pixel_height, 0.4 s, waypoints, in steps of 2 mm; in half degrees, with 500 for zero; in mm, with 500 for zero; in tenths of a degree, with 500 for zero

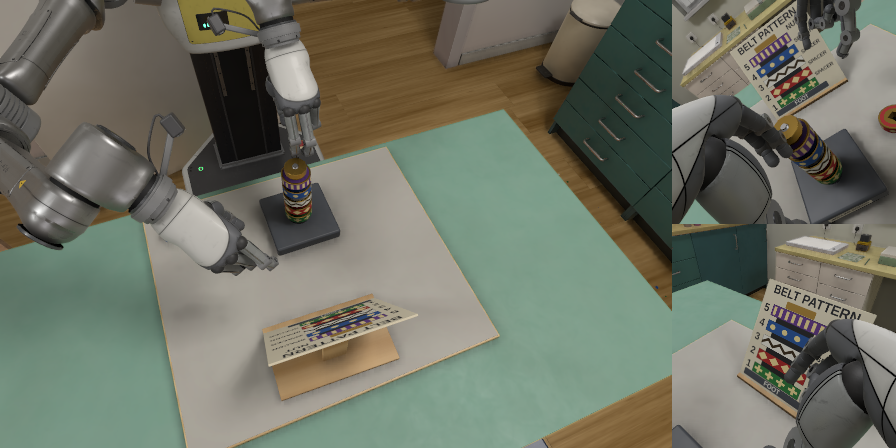R -103 567 325, 39 85 34, 64 1 -77, 43, tips 12 10 131, 16 92 132, 7 47 80, -11 43 71. L -61 560 535, 0 100 -1, -43 1 90, 61, tips 12 -12 134, 25 -90 135, 7 -89 135, -11 -43 71. Base. Camera 1561, 2 84 53, 100 -3 0

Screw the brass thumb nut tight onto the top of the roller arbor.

R255241497500500500501t499500500i500500500m500500500r500500500 L306151500501500500499t500501500i500500500m500500500r500500500 B500500500
